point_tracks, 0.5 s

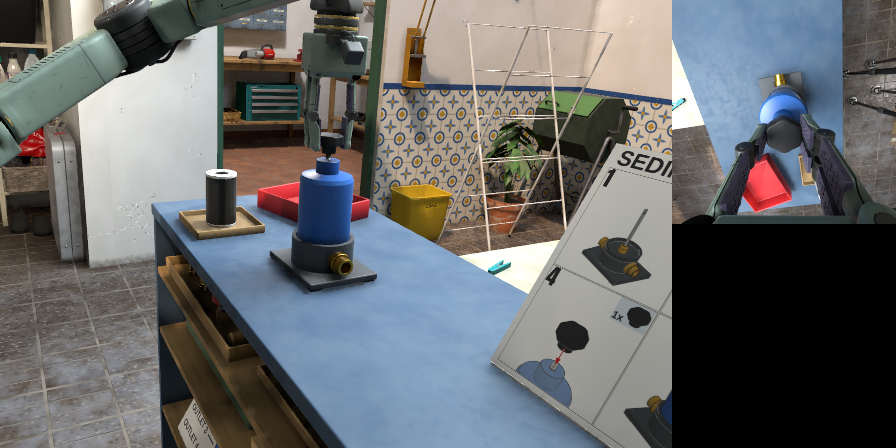R -10 -132 881, -6 95 32, -94 5 -34, 39. Base. Camera 371, 7 -95 -32
0: (333.4, 53.1, 0.843)
1: (346.7, 135.6, 0.891)
2: (309.6, 135.6, 0.871)
base: (0.000, 0.000, 0.000)

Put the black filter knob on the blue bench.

0: (335.7, 55.0, 0.806)
1: (347.3, 141.8, 0.847)
2: (313.4, 140.3, 0.841)
